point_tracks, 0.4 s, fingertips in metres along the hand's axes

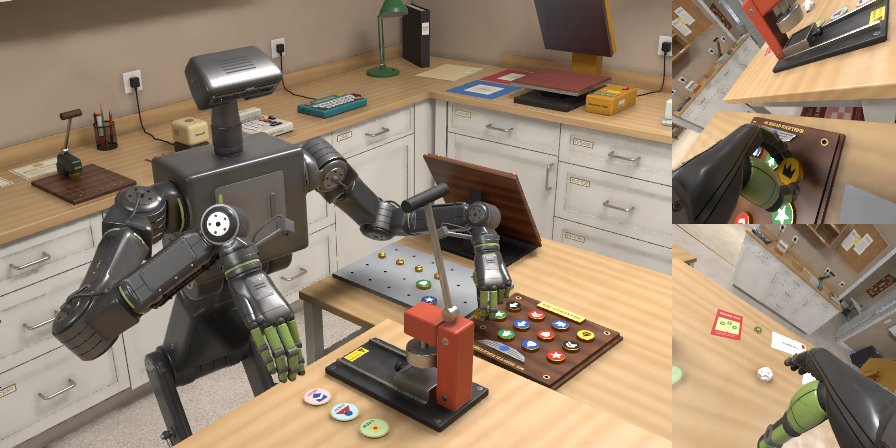R -95 208 1299, 4 91 40, 59 30 -74, 96, tips 15 -12 123, 21 106 124, 4 106 125, -13 107 122, -28 104 102. L 345 203 1891, 3 92 40, -8 -39 92, 32, tips 15 -20 124, 24 -68 126, 6 -67 125, -10 -43 56, -22 -41 51. Base. Camera 1822, -4 -92 -40
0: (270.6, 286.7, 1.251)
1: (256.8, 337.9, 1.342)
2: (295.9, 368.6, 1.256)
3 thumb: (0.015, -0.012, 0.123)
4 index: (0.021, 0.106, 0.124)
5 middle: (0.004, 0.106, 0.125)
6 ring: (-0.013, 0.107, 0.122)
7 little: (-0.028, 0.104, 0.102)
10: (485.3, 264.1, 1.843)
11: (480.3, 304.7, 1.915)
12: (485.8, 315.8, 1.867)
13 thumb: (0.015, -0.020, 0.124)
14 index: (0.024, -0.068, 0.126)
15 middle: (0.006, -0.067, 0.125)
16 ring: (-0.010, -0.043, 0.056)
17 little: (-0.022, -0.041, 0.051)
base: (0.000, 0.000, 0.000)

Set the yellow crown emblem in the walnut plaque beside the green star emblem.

0: (270.6, 286.6, 1.251)
1: (256.8, 337.9, 1.343)
2: (295.9, 368.5, 1.256)
10: (485.4, 273.8, 1.852)
11: (481.3, 315.5, 1.917)
12: (485.3, 323.6, 1.882)
13 thumb: (0.016, -0.035, 0.122)
14 index: (0.023, -0.061, 0.124)
15 middle: (0.006, -0.062, 0.123)
17 little: (-0.021, -0.041, 0.051)
